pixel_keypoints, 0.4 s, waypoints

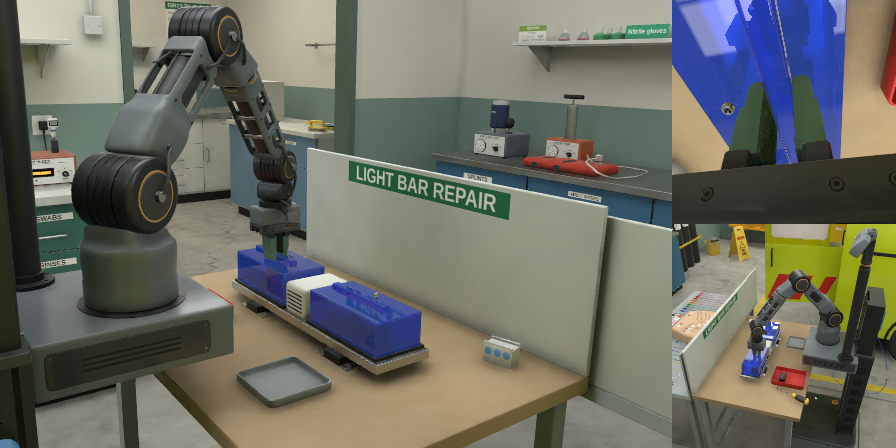R -130 62 1407, -2 97 23, -81 12 -57, 16. Base. Camera 513, 2 -97 -23

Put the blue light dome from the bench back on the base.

R439463501445542500433546502 B500500500
